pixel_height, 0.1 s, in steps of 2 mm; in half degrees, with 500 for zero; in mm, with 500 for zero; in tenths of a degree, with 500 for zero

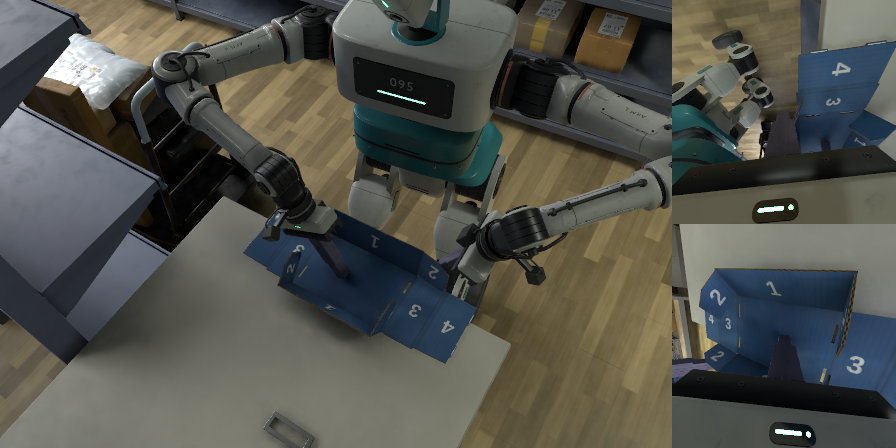R -66 1021 609, 39 88 -26, -73 47 49, 0. L 140 993 597, -37 88 31, -55 6 -83, 0. Base. Camera 1879, -6 81 58, 100 8 0

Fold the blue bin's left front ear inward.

R341271426501500501501 L428279445496500501501 B500500500
